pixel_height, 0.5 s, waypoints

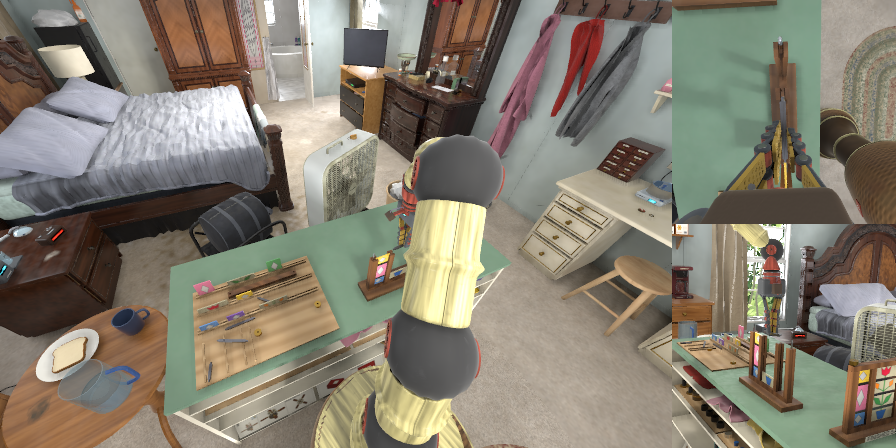R 256 698 637, 7 100 3, 40 0 -91, 8. Base. Camera 950, 0 69 72, 100 0 0

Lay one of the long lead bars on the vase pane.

R404243238500501500492 B501500500
